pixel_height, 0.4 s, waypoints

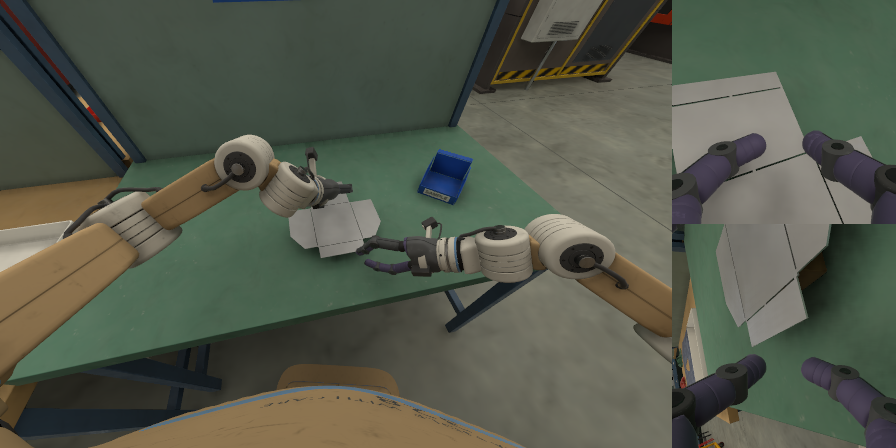R 66 415 253, -80 53 29, 51 85 -16, 23, tips 0 -20 146, 0 19 146. L -4 392 435, 32 64 70, 94 -32 -13, 24, tips 0 20 146, 0 -20 146. Base. Head 3 50. Camera 477, 0 77 64, 100 0 0

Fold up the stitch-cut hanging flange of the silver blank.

R365257058498501501501t500500500i500501500 L334192081500499500501t500500500i500500500 B501500500
